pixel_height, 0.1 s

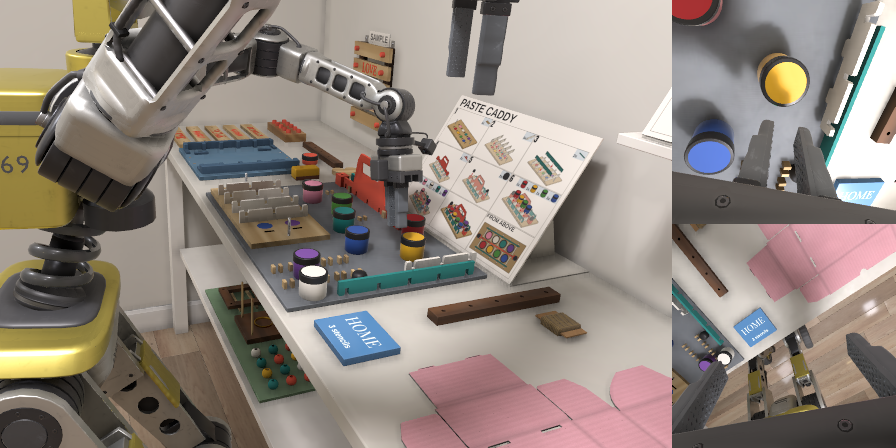R 146 80 647, 0 100 0, 4 0 -100, 110. L 135 398 1030, 9 97 -23, 39 -25 -89, 20. Base. Camera 487, 2 37 93, 100 -6 0

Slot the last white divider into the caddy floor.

R468072408 L421230080497500497500 B500500500
